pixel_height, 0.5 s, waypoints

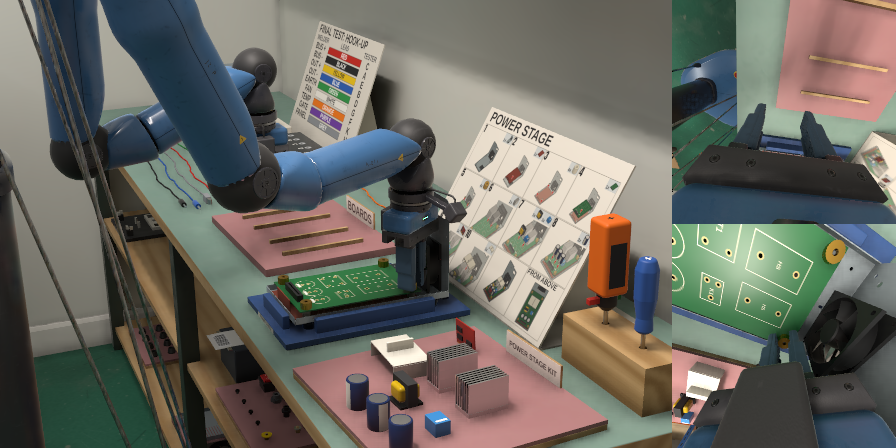R 100 644 1562, -1 100 0, 55 1 83, 17. L -148 568 1781, 0 100 0, 93 0 36, 50. Base. Camera 704, -1 33 94, 100 3 0

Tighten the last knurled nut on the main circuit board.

R410279059500634500493 L260195137 B500500500
